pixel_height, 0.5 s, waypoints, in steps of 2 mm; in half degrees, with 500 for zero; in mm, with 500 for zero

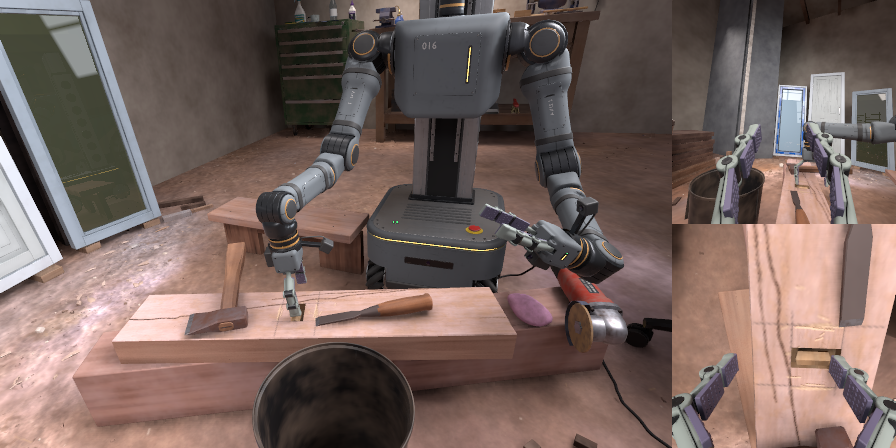R -111 506 679, 10 99 3, -3 3 -100, 105. L 267 283 570, -89 -44 -8, -4 -9 100, 58. Camera 741, -2 43 90, 100 5 0

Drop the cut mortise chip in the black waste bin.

R300300110501500501500 L497221229
